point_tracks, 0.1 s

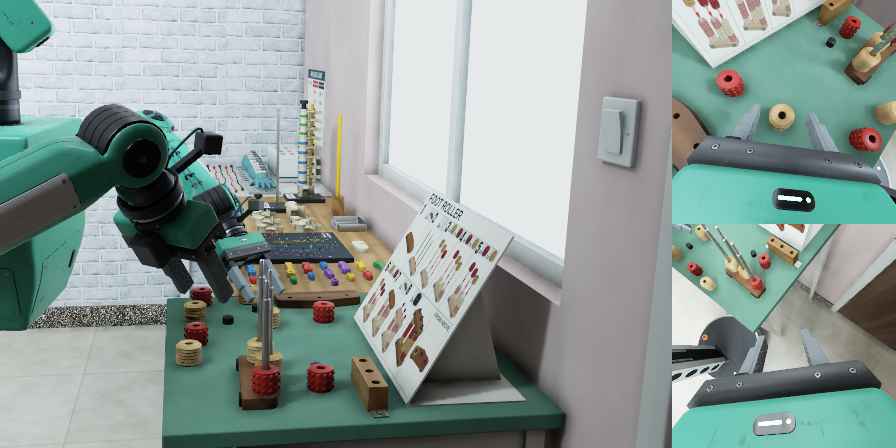R -154 71 956, 28 72 64, 84 14 -52, 51. L -139 130 1594, 51 80 -32, -67 13 -73, 68. Camera 523, 3 -98 -20
0: (158.7, 209.3, 0.879)
1: (179.0, 279.4, 0.974)
2: (225.4, 290.1, 0.937)
10: (233.3, 240.6, 1.633)
11: (245.9, 295.0, 1.562)
12: (279.1, 286.1, 1.626)

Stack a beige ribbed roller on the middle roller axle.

0: (158.7, 209.4, 0.879)
1: (179.0, 279.4, 0.974)
2: (225.4, 290.2, 0.937)
10: (233.2, 241.5, 1.632)
11: (245.8, 295.9, 1.562)
12: (279.0, 287.0, 1.626)
